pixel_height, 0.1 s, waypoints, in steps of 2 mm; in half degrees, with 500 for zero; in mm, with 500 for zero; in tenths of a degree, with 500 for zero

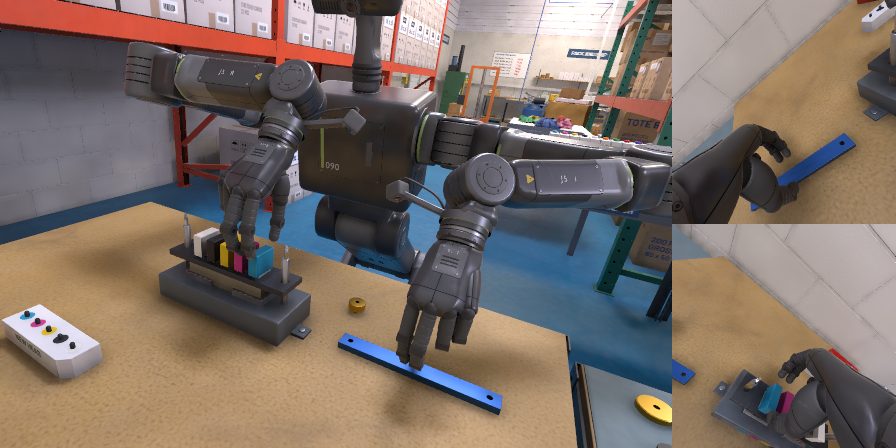R -86 231 483, 0 100 0, -46 0 -89, 48, tips 15 15 124, 24 78 125, 6 78 125, -10 40 66, -22 39 60. L 134 316 389, -1 100 -1, 46 2 89, 36, tips 15 -22 124, 24 -72 125, 6 -72 125, -10 -40 66, -21 -39 59. Base. Camera 1161, 3 38 93, 100 -9 0

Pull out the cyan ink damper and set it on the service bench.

R259244461500500500499t499500500i500499500m500500500r500500500l501500499 L417344422500499500517t500511500i500490500m500490500l499500500 B500500500
